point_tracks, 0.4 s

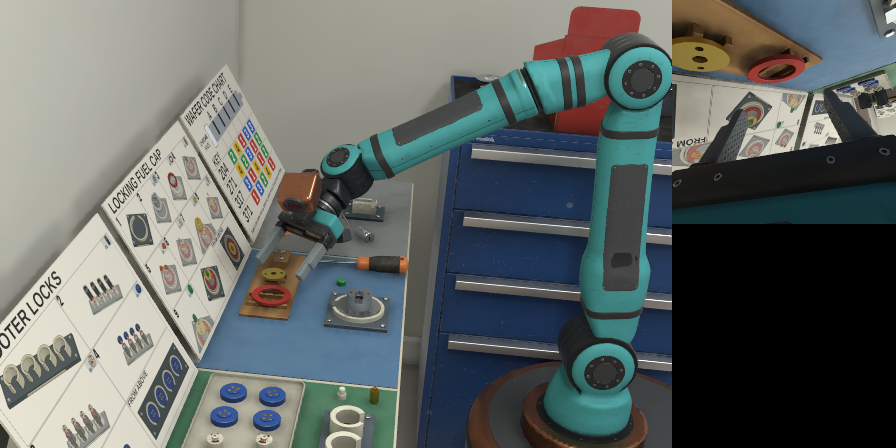R -98 73 1652, -54 77 -34, 78 30 -55, 85. Camera 1627, 5 -91 -41
0: (317.0, 212.6, 1.694)
1: (259.8, 254.1, 1.681)
2: (303.2, 272.8, 1.623)

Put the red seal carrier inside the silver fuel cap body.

0: (315.3, 212.8, 1.695)
1: (258.1, 254.2, 1.682)
2: (301.7, 272.9, 1.624)
